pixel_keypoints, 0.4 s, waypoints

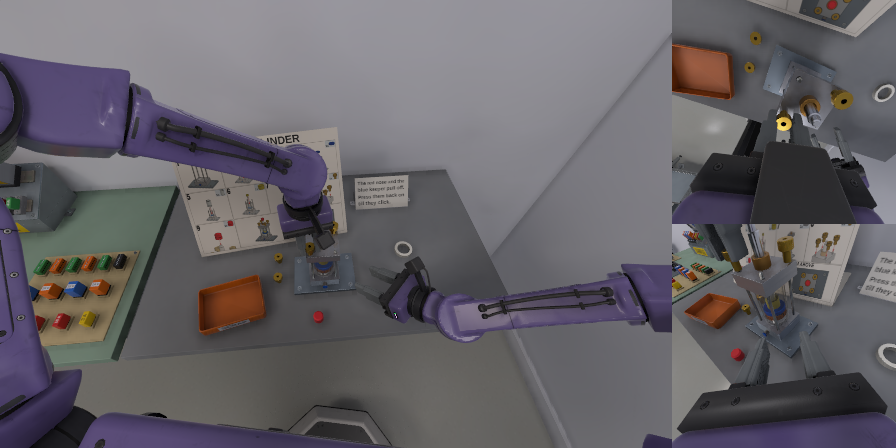R 74 129 643, -68 -17 71, 65 -60 47, 44. L -57 47 603, 0 62 78, 96 -22 17, 22. Base. Head 6 51. Camera 681, 0 -62 -78

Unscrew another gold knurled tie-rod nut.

R577611500 L469477500474526504471538495 B500500500
